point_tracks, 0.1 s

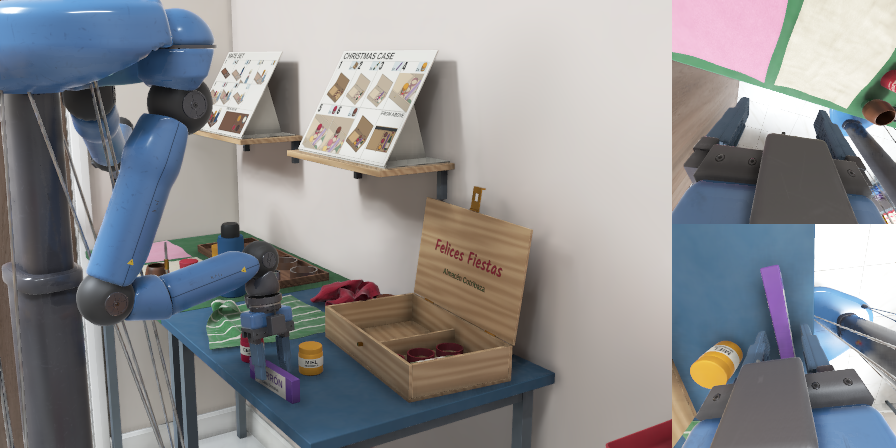R -126 291 1586, 11 99 7, -81 13 -57, 46. L -646 -67 2433, 1 98 21, 62 16 -77, 94. Base. Camera 662, -1 -98 -21
0: (264.8, 309.5, 1.577)
1: (285.9, 364.7, 1.605)
2: (257.4, 372.5, 1.567)
10: (121.8, 162.4, 2.407)
11: (132.2, 203.9, 2.389)
12: (116.9, 198.7, 2.477)
base: (0.000, 0.000, 0.000)

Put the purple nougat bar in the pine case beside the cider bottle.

0: (264.8, 309.6, 1.577)
1: (280.0, 366.4, 1.596)
2: (263.7, 371.0, 1.575)
10: (121.9, 162.4, 2.407)
11: (132.3, 203.9, 2.389)
12: (117.0, 198.7, 2.477)
